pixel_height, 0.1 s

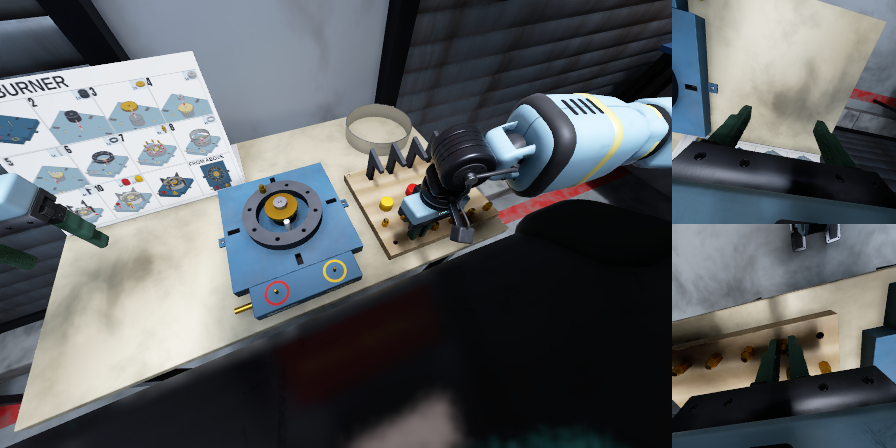R 178 429 247, 0 100 -1, -93 0 -37, 13. L -414 307 147, 0 100 0, -93 0 -37, 87. Base. Head -22 58. Camera 443, 0 85 53, 100 0 0

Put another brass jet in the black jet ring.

R417225038500500500487 L061249136 B500500500 E500500
